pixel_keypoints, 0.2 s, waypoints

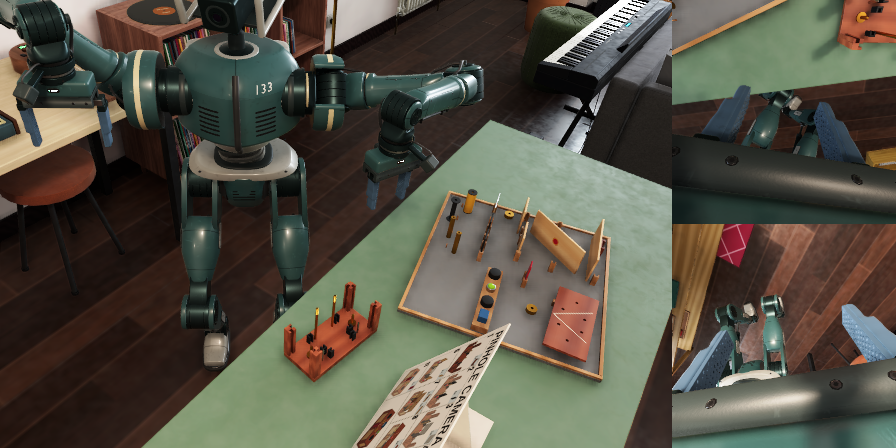R -469 -152 1016, -7 75 65, -99 1 -12, 110. L 105 -56 1198, -8 75 66, -84 31 -45, 66. Base. Camera 976, 7 -75 -65

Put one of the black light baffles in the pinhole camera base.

R221278500275371500199371500 L577391526553471523582450526 B500500500
